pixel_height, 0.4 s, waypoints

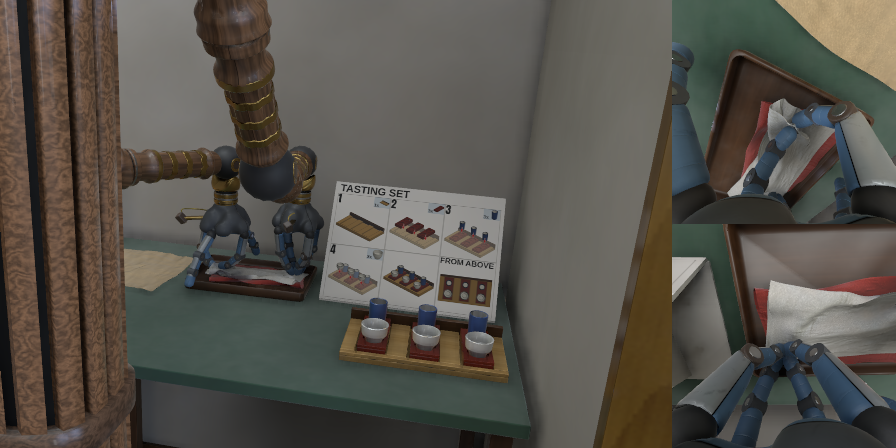R -68 588 1564, 0 100 0, -57 0 82, 0, tips 0 -8 179, 11 0 180, 0 7 181, -11 0 180. L -247 594 1529, 0 100 0, -89 0 46, 0, tips 0 29 171, 139 0 161, 0 10 161, -139 0 161. Base. Camera 617, 2 28 96, 100 -6 0

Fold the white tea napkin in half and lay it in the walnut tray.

R295267029t500529479i458500465m500457466r542500466 L223266032t500497497i500500499m500500500r500500500 B500500500
